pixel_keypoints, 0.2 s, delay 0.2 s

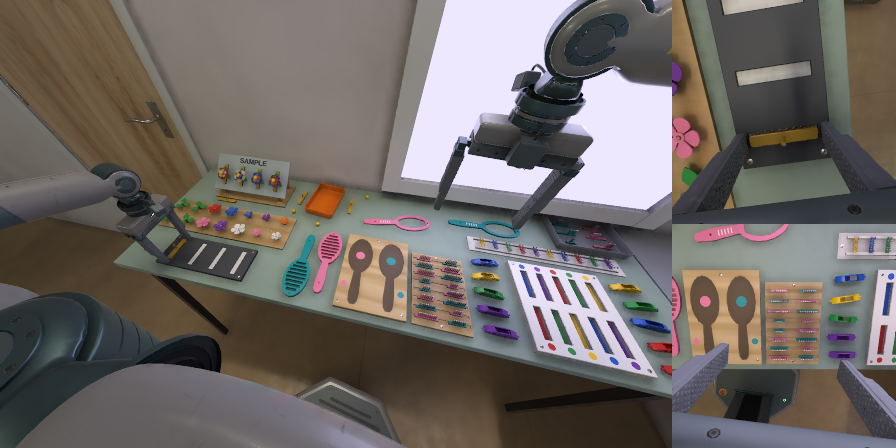R 269 -25 427, 0 68 74, 93 27 -25, 128. L -514 72 715, 0 67 74, -23 72 -66, 87. Base. Camera 594, 0 -67 -74

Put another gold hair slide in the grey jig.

R675394499599465499683495500 L326474472337536473357496478 B500500500
